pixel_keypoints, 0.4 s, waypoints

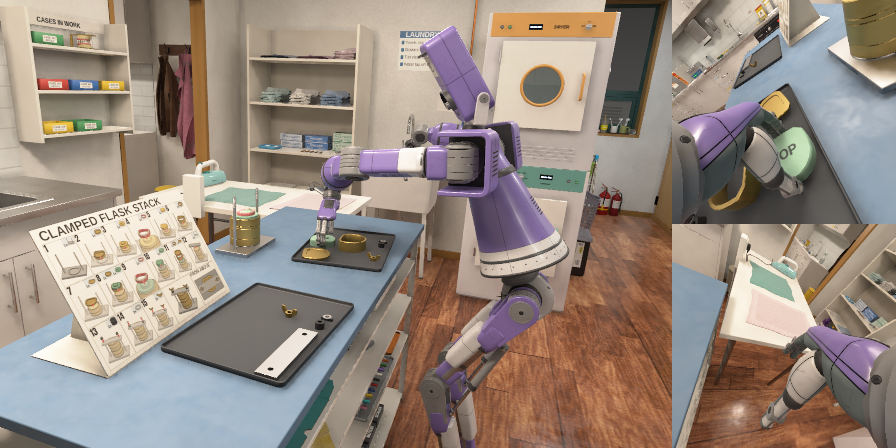R 265 -212 2100, -6 96 27, -68 -24 69, 96, tips 15 -9 124, 24 103 125, 6 103 125, -10 40 66. L -45 49 1663, -4 96 28, 15 -27 95, 75, tips 15 -1 124, 23 -90 125, 6 -91 126, -10 -40 66. Base. Camera 536, 4 -96 -28

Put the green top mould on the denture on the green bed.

Rt500500500i500500500m500500500r500500500 L488469500489514494485524505t502464497i499519500m500515498r500500495 B500500500
